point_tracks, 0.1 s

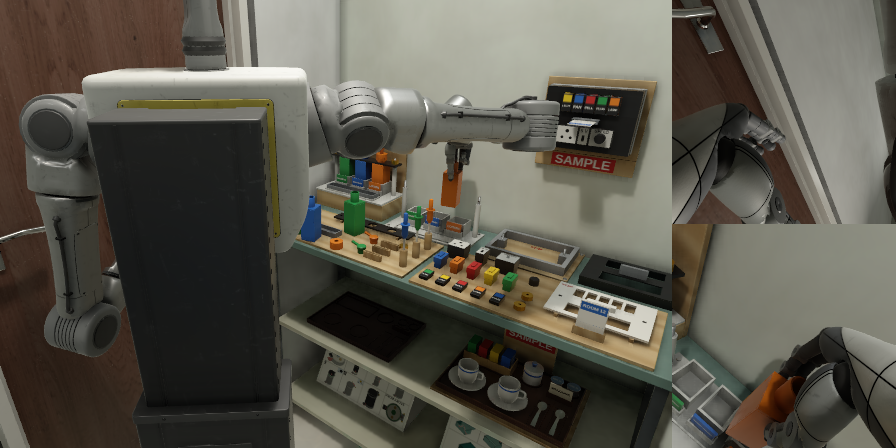R 364 -156 1411, -1 92 40, 50 -34 80, 42, tips 14 22 134, 26 80 135, 7 80 135, -11 46 60. L -528 -183 874, -32 -71 -63, 93 -35 -8, 104, tips 9 10 133, 25 -112 135, 6 -113 135, -11 -113 131. Base. Camera 612, 0 -92 -39
0: (456.4, 134.4, 1.364)
1: (449.1, 175.3, 1.387)
2: (455.0, 170.3, 1.436)
3: (0.014, 0.022, 0.134)
4: (0.026, 0.080, 0.135)
5: (0.007, 0.080, 0.135)
6: (-0.011, 0.046, 0.060)
10: (100.8, 176.4, 0.950)
11: (89.3, 116.5, 0.869)
12: (32.6, 139.8, 0.880)
13: (0.009, 0.010, 0.133)
14: (0.025, -0.112, 0.135)
15: (0.006, -0.113, 0.135)
16: (-0.011, -0.113, 0.131)
base: (0.000, 0.000, 0.000)

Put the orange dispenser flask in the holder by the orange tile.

0: (465.0, 143.9, 1.371)
1: (457.9, 183.8, 1.401)
2: (463.8, 180.0, 1.436)
3: (0.016, 0.052, 0.125)
4: (0.023, 0.063, 0.132)
5: (0.006, 0.064, 0.130)
6: (-0.011, 0.046, 0.061)
10: (100.8, 176.5, 0.950)
11: (89.2, 116.6, 0.869)
12: (32.5, 139.9, 0.880)
